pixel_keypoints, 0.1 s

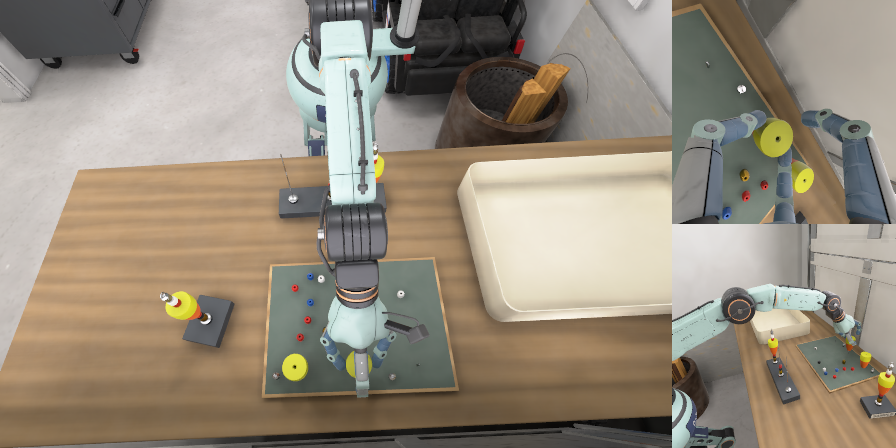R 39 235 536, 6 90 44, -86 27 -44, 48, tips 0 -32 146, 27 15 146, -28 17 146. Base. Camera 689, -4 -46 -89

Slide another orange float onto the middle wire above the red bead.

R519605451537684455504711457t500501499i500500500m502497499 B500500500
